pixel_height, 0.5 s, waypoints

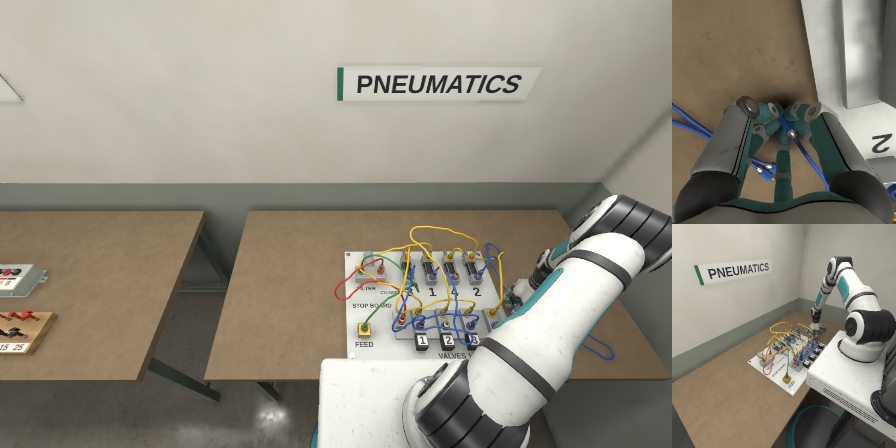R 619 917 380, 4 99 -12, -32 12 94, 17, tips 0 -15 145, 12 -2 146, 11 13 145, -12 14 145, -13 -2 146. Base. Camera 933, 0 77 64, 100 0 0

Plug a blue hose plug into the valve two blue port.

R520307032500500500485t500506497i490501494m492495496r508494495l514500493
